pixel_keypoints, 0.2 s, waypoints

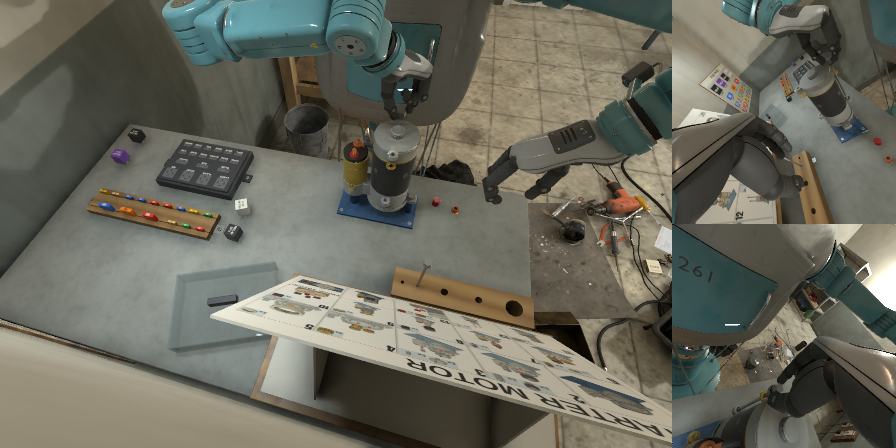R 122 -211 609, 5 51 86, 89 -41 18, 7, tips 15 31 124, 15 63 126, 6 43 74. L 266 -47 493, 4 52 85, 100 0 -4, 36, tips 15 -21 124, 24 -72 125, 6 -72 125. Base. Camera 668, -4 -52 -85

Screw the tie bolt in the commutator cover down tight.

R574235500557333499572324501t500500500i500500500m500500500 L718360500696451500655452500t500500500i500500500m500500500 B500500500
